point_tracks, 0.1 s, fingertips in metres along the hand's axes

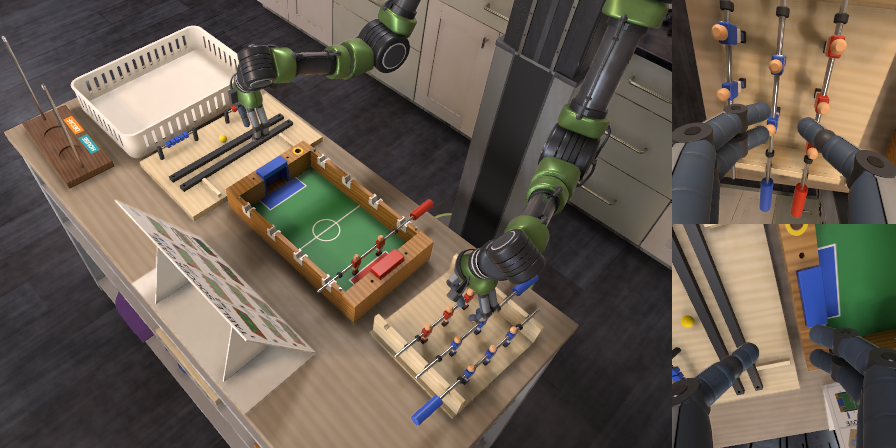R -211 -243 1464, 1 64 77, 58 62 -52, 43, tips 0 -30 145, 12 30 146, -12 29 147. L 277 173 1204, 5 69 72, -66 -52 54, 23, tips 0 21 146, 12 -20 147, -12 -20 147. Base. Camera 2056, 1 -62 -78
0: (245.7, 88.5, 1.372)
1: (245.4, 120.7, 1.480)
2: (257.9, 134.0, 1.447)
3 thumb: (0.000, -0.030, 0.145)
4 index: (0.012, 0.030, 0.146)
5 middle: (-0.012, 0.029, 0.147)
10: (475.4, 269.9, 1.118)
11: (460.0, 300.0, 1.216)
12: (476.1, 312.4, 1.193)
13 thumb: (0.000, 0.021, 0.146)
14 index: (0.012, -0.020, 0.147)
15 middle: (-0.012, -0.020, 0.147)
base: (0.000, 0.000, 0.000)

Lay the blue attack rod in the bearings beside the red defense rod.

0: (245.7, 88.5, 1.372)
1: (245.3, 120.7, 1.480)
2: (258.0, 134.0, 1.448)
4 index: (0.012, 0.029, 0.146)
5 middle: (-0.012, 0.029, 0.146)
10: (498.9, 297.0, 1.101)
11: (481.4, 325.2, 1.200)
12: (497.9, 338.5, 1.176)
13 thumb: (0.000, 0.020, 0.146)
14 index: (0.012, -0.019, 0.147)
